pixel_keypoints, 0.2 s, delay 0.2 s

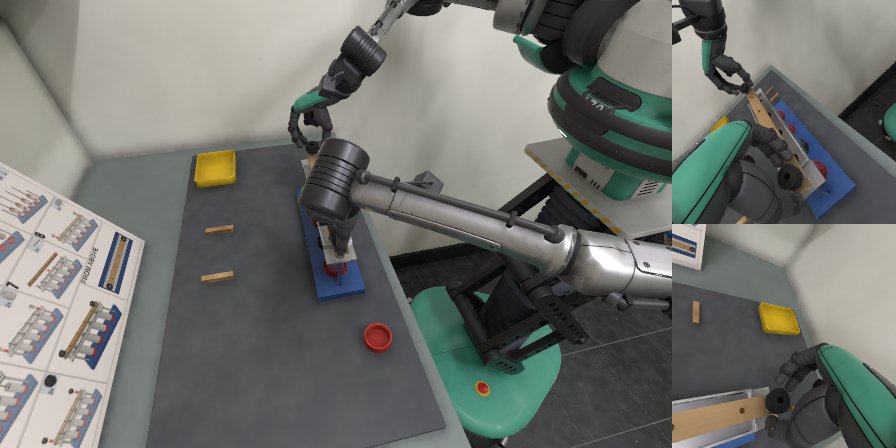R -52 -177 721, 1 71 70, -90 -31 32, 36, tips 15 21 124, 24 73 125, 6 72 125, -10 40 66, -22 39 60. L 6 19 530, -1 69 72, 5 72 -69, 38, tips 15 -20 124, 24 -73 125, 6 -73 125, -10 -40 66, -22 -39 59. Base. Camera 551, 0 -70 -71

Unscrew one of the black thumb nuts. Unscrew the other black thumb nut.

R472298499483389488468369514t500500500i500500500m500500500r500500500l500500500 L503426500494534501511497499t500500500i500500500m500501500r500500500l500500500 B500500500
